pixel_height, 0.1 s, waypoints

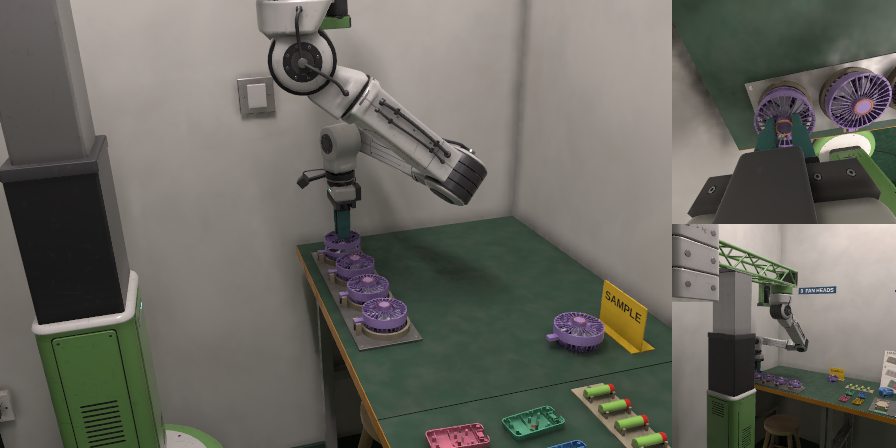R -10 594 1412, 0 100 0, 23 0 -97, 23. Base. Camera 672, -2 38 93, 100 4 0

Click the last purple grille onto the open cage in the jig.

R342231075500500500488 B500500500
